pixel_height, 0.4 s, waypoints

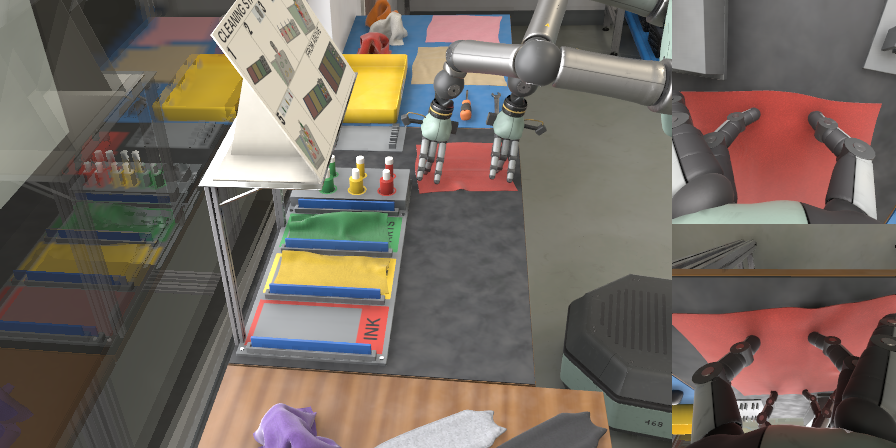R 356 1077 1763, -23 97 2, -7 0 -100, 56, tips 0 -37 145, 23 102 130, 0 36 147, -23 103 129. L 171 1078 1776, -24 97 1, 6 0 100, 56, tips 0 38 145, 23 -103 129, 0 -36 146, -23 -101 130. Base. Camera 1097, -4 58 81, 100 7 0

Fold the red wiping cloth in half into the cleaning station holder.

R495161016500500500501t500500500i500502499m500500500r500501500 L425162015500500500498t500498499i500501500m500499500r500498499 B500500500
